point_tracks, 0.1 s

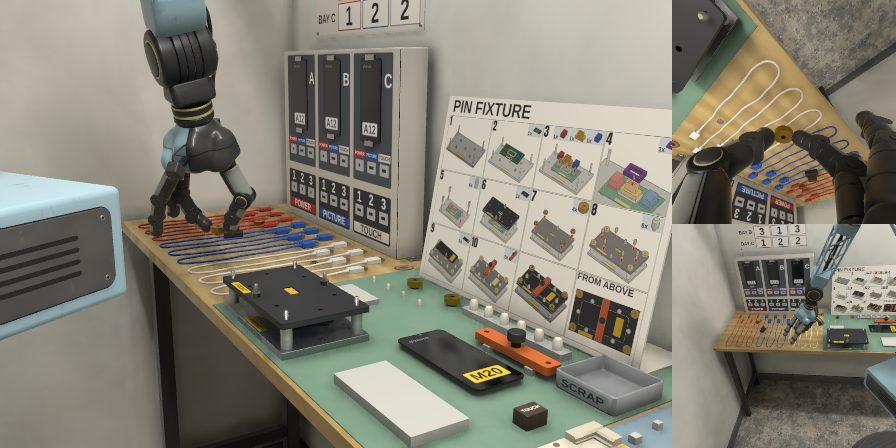R -195 -6 1080, 9 85 52, -96 -7 27, 20, tips 0 -24 175, 30 95 176, 0 20 178, -30 96 176. Base. Camera 350, 0 -97 -23
0: (201.1, 152.6, 1.017)
1: (226.6, 220.0, 1.074)
2: (204.1, 218.4, 1.085)
3: (0.000, -0.024, 0.175)
4: (0.030, 0.095, 0.176)
5: (0.000, 0.020, 0.178)
6: (-0.030, 0.096, 0.176)
base: (0.000, 0.000, 0.000)

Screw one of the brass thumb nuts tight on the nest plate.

0: (207.2, 156.9, 0.969)
1: (229.2, 227.3, 1.027)
2: (214.4, 226.3, 1.034)
3: (0.000, -0.020, 0.174)
4: (0.030, 0.101, 0.173)
5: (0.000, 0.014, 0.176)
6: (-0.030, 0.101, 0.173)
